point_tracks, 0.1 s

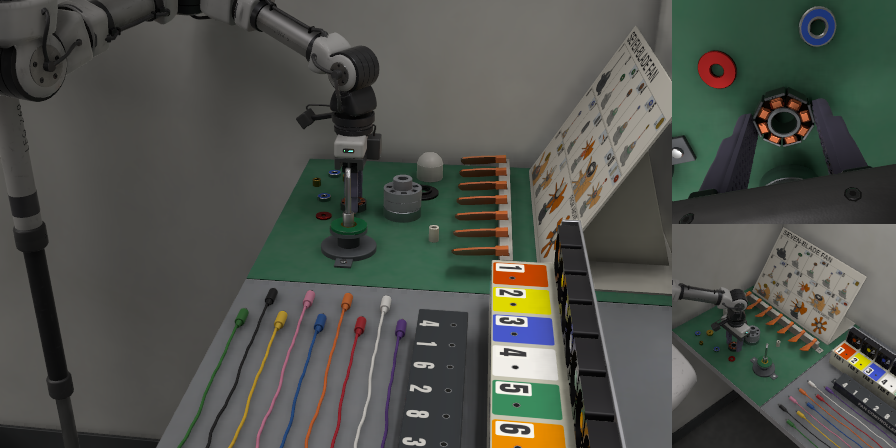R 30 -43 1516, 1 90 43, 16 -42 89, 45. Base. Camera 1437, -1 -91 -42
0: (352.5, 130.1, 1.465)
1: (350.1, 205.3, 1.487)
2: (355.5, 190.1, 1.544)
base: (0.000, 0.000, 0.000)

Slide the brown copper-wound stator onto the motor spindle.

0: (352.5, 130.1, 1.464)
1: (350.6, 204.0, 1.491)
2: (355.1, 191.2, 1.540)
